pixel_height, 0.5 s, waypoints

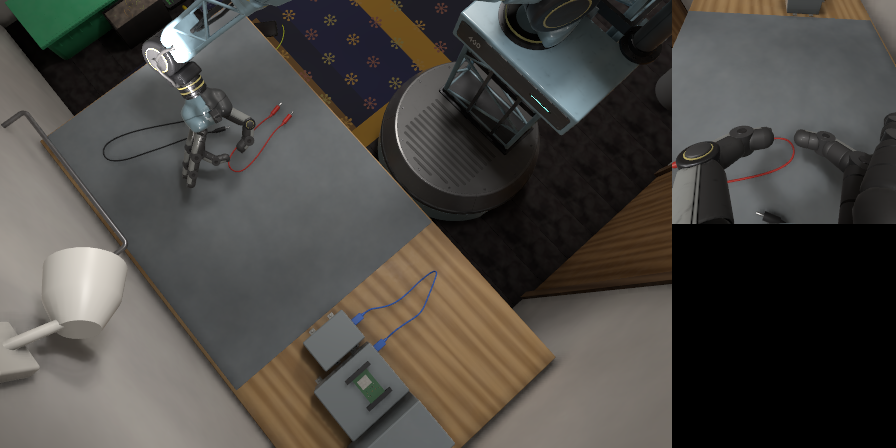R -247 1111 396, 37 72 -58, -82 -4 -57, 24, tips 0 -24 158, 30 125 157, 0 23 160, -30 124 157. Camera 1207, 0 98 20, 100 0 0

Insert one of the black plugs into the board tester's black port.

R188110068509433521500t500500500m500500500r500500500
